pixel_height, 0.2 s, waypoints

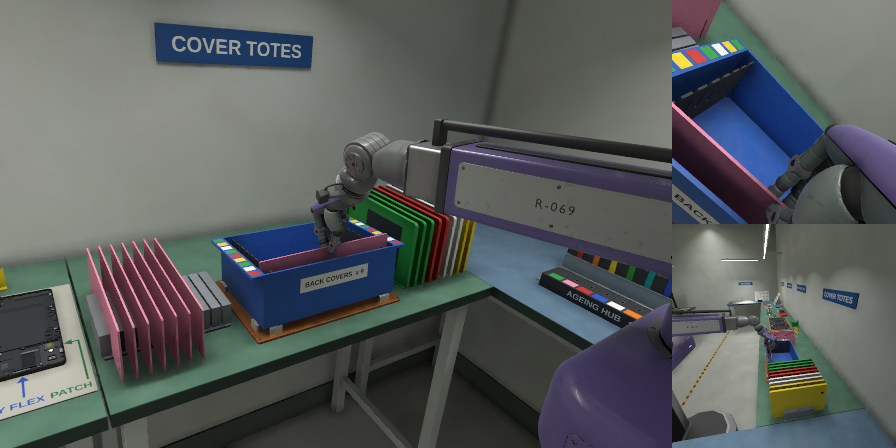R 23 396 836, 13 99 -1, -57 8 82, 0, tips 14 40 122, 24 53 121, 5 53 122, -8 29 64, -17 31 56. Base. Camera 539, 3 38 92, 100 -9 0

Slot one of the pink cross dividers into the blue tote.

R328246142501500501500t501514494i499495498m500492496r499500499l501500501 B500500500
